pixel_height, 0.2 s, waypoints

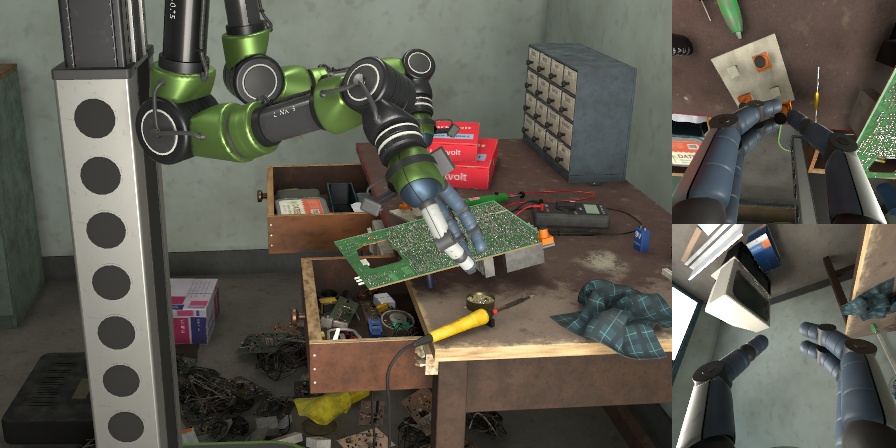R 162 412 1023, 55 82 -13, 22 0 98, 34, tips 0 -26 145, 12 25 146, -12 25 146. L 167 553 1755, 0 100 0, 10 0 -100, 5, tips 0 11 146, 12 -11 146, -12 -11 147. Base. Camera 637, 0 34 94, 100 1 0

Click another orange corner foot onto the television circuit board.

R466252225t500500500i500500500m500500500 L404190110500500500495t500486494i500509496m500512495 B500500500
